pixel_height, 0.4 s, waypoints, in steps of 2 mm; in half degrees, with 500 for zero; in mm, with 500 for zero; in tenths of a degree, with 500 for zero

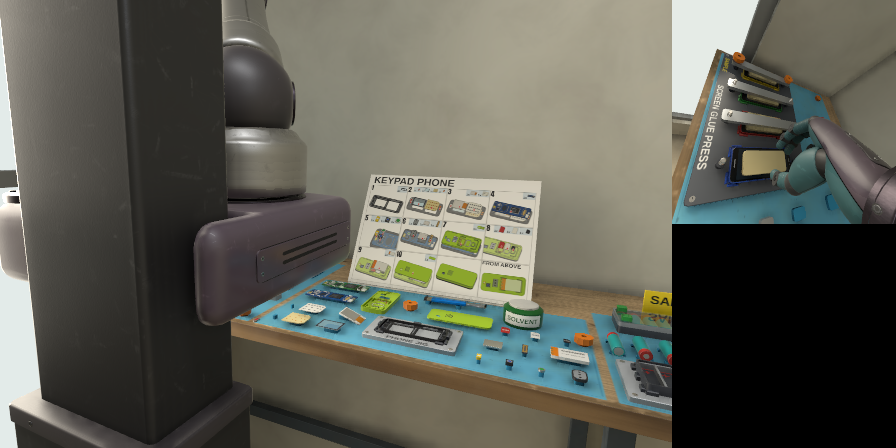R -371 239 1019, 0 100 -1, -58 1 81, 31, tips 15 24 125, 24 70 126, 6 70 126, -10 40 65, -21 39 59. Base. Camera 1130, 0 17 99, 100 -2 0

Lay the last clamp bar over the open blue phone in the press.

R218250447501582499500t500499500i500500500m500501500r500500500l500500501 B500501500
